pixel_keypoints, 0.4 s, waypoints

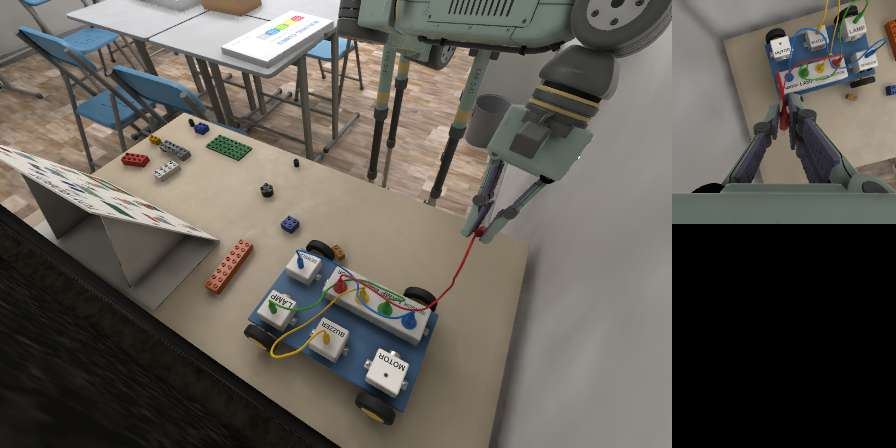R 197 3 415, -28 81 52, -71 -54 45, 11. Camera 1357, 0 -61 -79

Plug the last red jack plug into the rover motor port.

R665449428618591390598572388
